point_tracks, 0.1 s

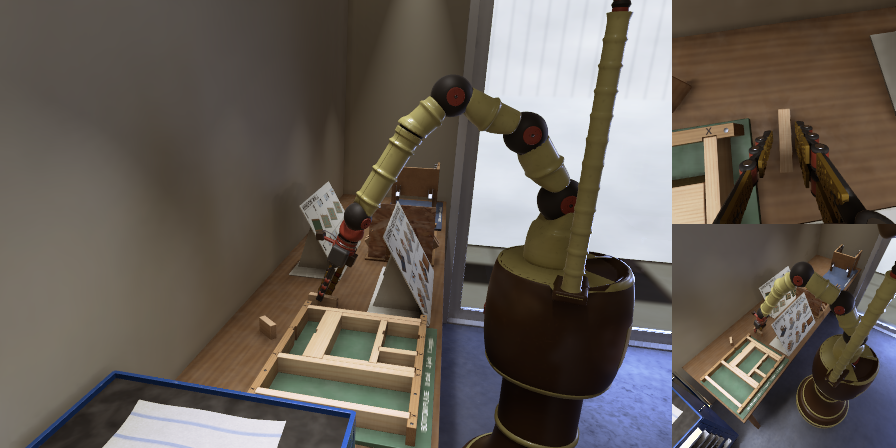R -38 211 1494, -37 84 40, 34 -28 90, 34. Base. Camera 1506, 2 -95 -30
0: (337.0, 259.7, 1.446)
1: (319.6, 294.6, 1.470)
2: (325.8, 287.4, 1.519)
base: (0.000, 0.000, 0.000)

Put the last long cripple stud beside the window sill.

0: (337.1, 264.7, 1.450)
1: (319.7, 299.3, 1.474)
2: (325.9, 292.0, 1.523)
